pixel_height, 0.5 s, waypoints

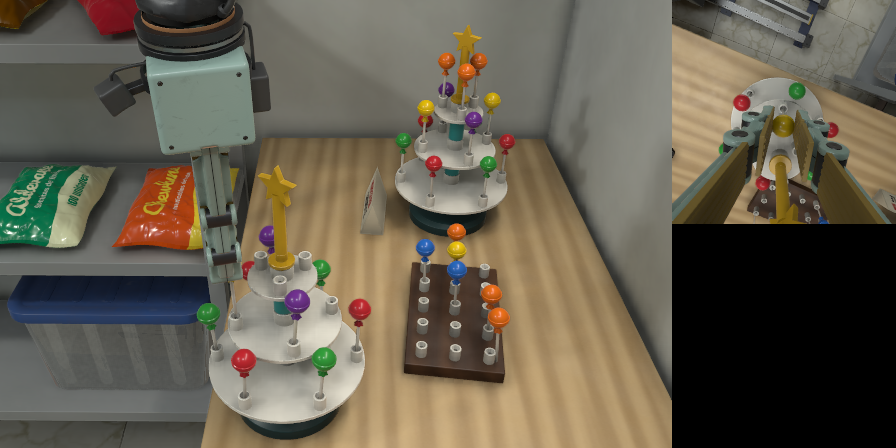R -120 451 585, 1 100 6, -24 -6 97, 25. Base. Camera 704, 0 58 82, 100 0 0

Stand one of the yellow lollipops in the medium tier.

R223261239500500500499 B500500500
